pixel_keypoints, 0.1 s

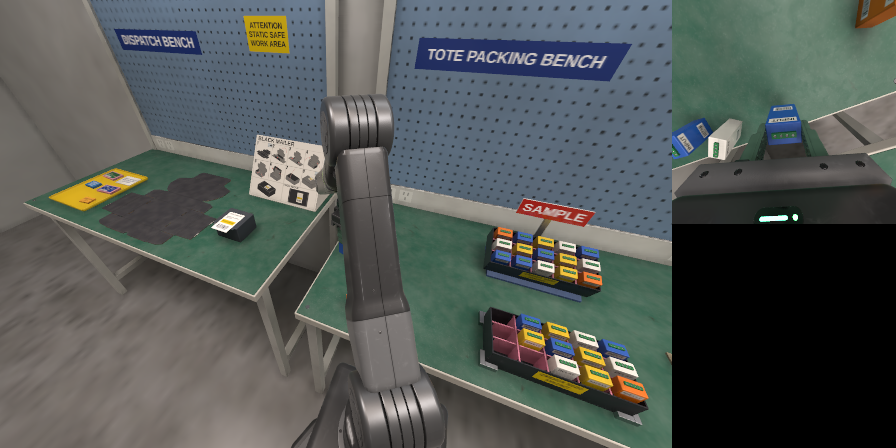R 37 42 910, 0 77 64, -64 49 -59, 45. Base. Camera 727, 0 -77 -64

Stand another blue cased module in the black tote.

R518461442522500442511510452 B500500500
